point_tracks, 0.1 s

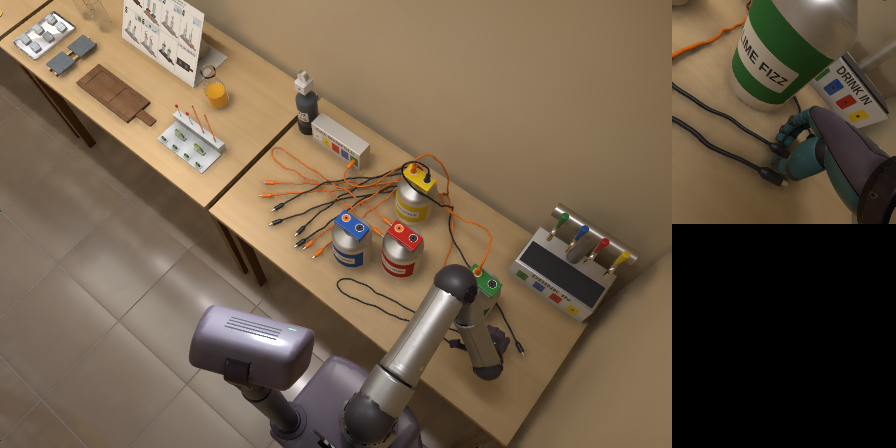R 455 368 1784, 5 42 90, 46 -81 35, 22, tips 15 28 124, 24 65 126, 6 65 125, -10 40 66, -21 39 59. Base. Camera 2588, -4 -42 -91
0: (491.0, 333.3, 1.675)
1: (481.1, 349.3, 1.776)
2: (486.2, 337.2, 1.791)
3: (0.015, 0.028, 0.124)
4: (0.024, 0.065, 0.126)
5: (0.006, 0.065, 0.125)
6: (-0.010, 0.040, 0.066)
7: (-0.021, 0.039, 0.059)
base: (0.000, 0.000, 0.000)

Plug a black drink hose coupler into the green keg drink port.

0: (490.4, 334.1, 1.683)
1: (480.6, 350.0, 1.784)
2: (485.6, 337.9, 1.798)
3: (0.016, 0.028, 0.124)
6: (-0.010, 0.040, 0.065)
7: (-0.021, 0.039, 0.060)
